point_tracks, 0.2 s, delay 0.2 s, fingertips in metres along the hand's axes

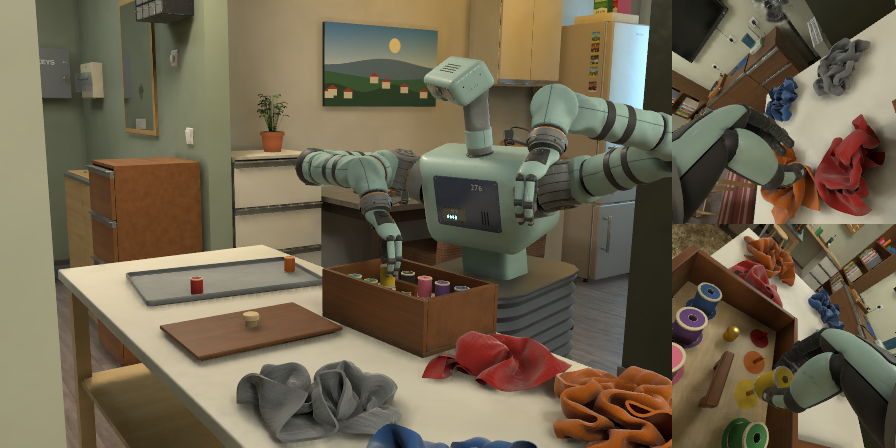R 104 87 1317, 0 98 18, 25 18 -95, 22, tips 13 23 105, 17 56 105, 3 57 105. L 315 -12 1112, -1 98 18, 49 -15 86, 21, tips 12 -23 104, 18 -56 105, 3 -56 105. Base. Camera 442, 0 -98 -17
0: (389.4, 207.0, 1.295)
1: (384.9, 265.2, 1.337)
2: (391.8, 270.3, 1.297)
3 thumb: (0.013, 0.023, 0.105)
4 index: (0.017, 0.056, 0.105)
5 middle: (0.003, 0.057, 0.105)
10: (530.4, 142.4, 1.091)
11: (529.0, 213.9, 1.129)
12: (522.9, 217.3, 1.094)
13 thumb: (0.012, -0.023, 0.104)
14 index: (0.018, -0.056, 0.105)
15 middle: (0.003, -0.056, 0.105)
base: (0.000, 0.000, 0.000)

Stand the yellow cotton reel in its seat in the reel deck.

0: (389.4, 210.6, 1.297)
1: (386.1, 269.7, 1.331)
2: (390.7, 273.0, 1.305)
3 thumb: (0.014, 0.033, 0.103)
4 index: (0.017, 0.050, 0.104)
5 middle: (0.004, 0.053, 0.104)
10: (529.8, 142.1, 1.091)
11: (528.6, 213.6, 1.130)
12: (522.4, 217.0, 1.095)
13 thumb: (0.013, -0.023, 0.104)
